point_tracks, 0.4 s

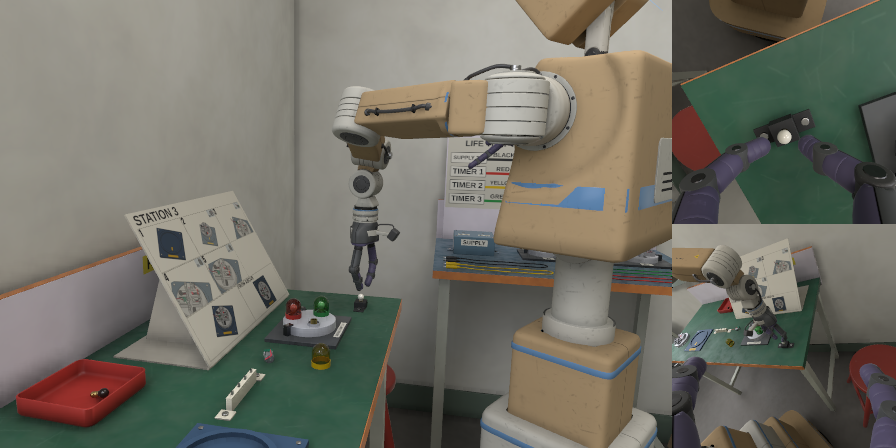R 381 -184 1270, -84 52 -17, -3 28 96, 126, tips 0 -74 146, 0 74 147. L 66 138 1153, -1 99 17, -53 14 -84, 23, tips 0 20 146, 0 -19 147. Base. Camera 395, 1 -99 -17
0: (515.7, 130.2, 1.291)
1: (489.6, 140.3, 1.200)
2: (472.0, 163.6, 1.341)
3: (0.000, -0.074, 0.146)
4: (0.000, 0.074, 0.147)
10: (364.0, 231.5, 1.133)
11: (358.5, 283.3, 1.135)
12: (367.1, 279.0, 1.171)
13: (0.000, 0.020, 0.146)
14: (0.000, -0.019, 0.147)
base: (0.000, 0.000, 0.000)

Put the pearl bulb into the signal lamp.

0: (515.7, 130.1, 1.291)
1: (489.6, 140.3, 1.200)
2: (472.1, 163.5, 1.341)
10: (362.1, 239.7, 1.137)
11: (356.5, 291.3, 1.139)
12: (365.2, 286.8, 1.175)
